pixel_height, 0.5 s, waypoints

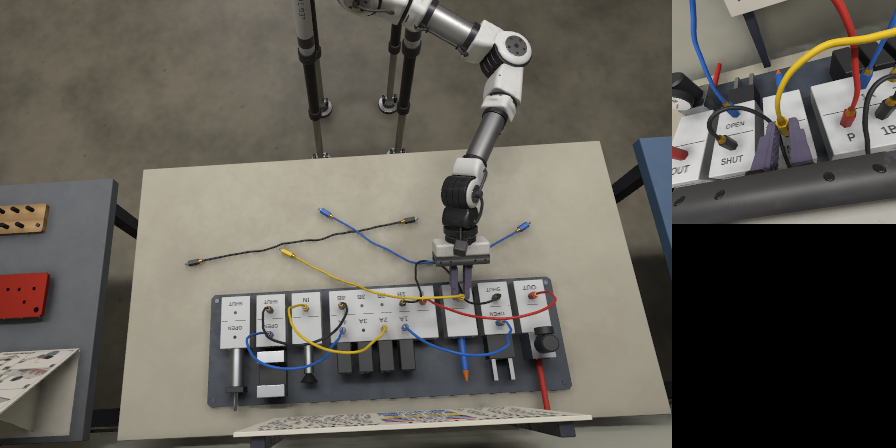R 225 1023 194, 4 58 -82, -100 1 -5, 14. Base. Camera 1110, -4 94 33, 100 4 0

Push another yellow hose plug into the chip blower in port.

R458294067500500500486 B500500500
